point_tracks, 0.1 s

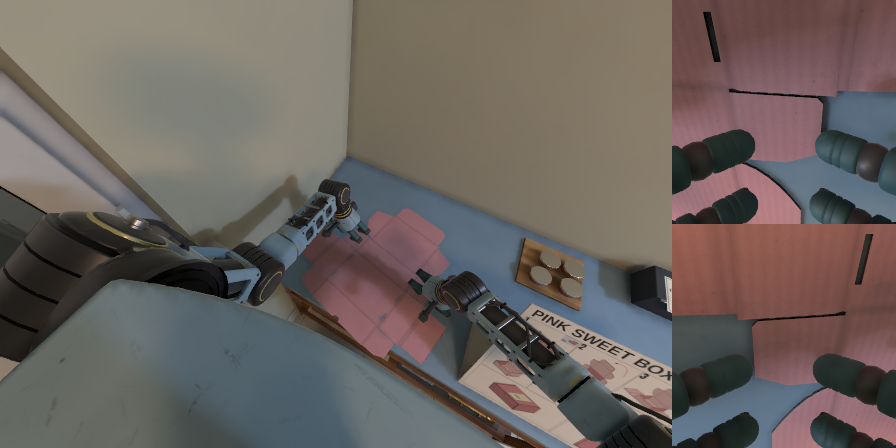R 268 203 746, 0 27 96, -73 -65 18, 28, tips 19 -23 109, 19 22 109, -19 22 108, -19 -22 109. L 55 30 853, 27 51 82, -68 -50 54, 28, tips 19 23 109, 19 -22 109, -19 -22 109, -19 22 109. Base. Head 30 58. Camera 776, 0 -53 -85
0: (443.0, 291.4, 0.630)
1: (432.7, 297.7, 0.741)
2: (419.6, 286.2, 0.750)
3: (0.019, -0.023, 0.109)
4: (0.019, 0.022, 0.109)
5: (-0.019, 0.022, 0.108)
6: (-0.019, -0.022, 0.109)
10: (342.7, 212.6, 0.754)
11: (346.5, 228.2, 0.865)
12: (356.7, 235.6, 0.840)
13: (0.019, 0.023, 0.109)
14: (0.019, -0.022, 0.109)
15: (-0.019, -0.022, 0.109)
16: (-0.019, 0.022, 0.109)
base: (0.000, 0.000, 0.000)
head: (0.525, 1.014)

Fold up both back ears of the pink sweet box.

0: (443.9, 291.5, 0.638)
1: (433.5, 297.1, 0.750)
2: (420.5, 285.6, 0.759)
5: (-0.019, 0.022, 0.109)
10: (343.3, 212.2, 0.765)
11: (347.3, 227.6, 0.876)
12: (357.5, 234.9, 0.850)
